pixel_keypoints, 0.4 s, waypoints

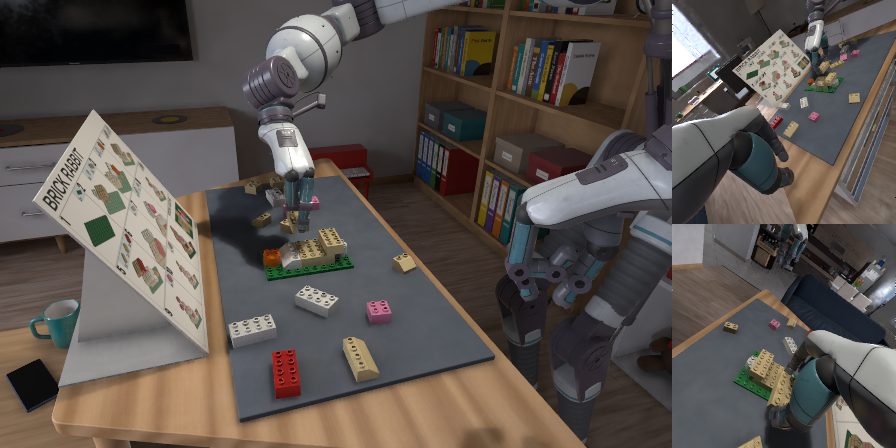R -72 -19 861, 0 89 46, 26 44 -86, 36, tips 21 19 153, 21 96 154, 9 55 79. L 232 71 497, 0 88 47, 97 11 -20, 3, tips 21 -41 153, 24 -75 155, 9 -54 93. Camera 471, 1 -88 -47

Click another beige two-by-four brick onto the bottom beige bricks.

R475406457474492453478506467t502531494i504469494m500500500 L737445500722597499696591501t500501500i500500500m500499500
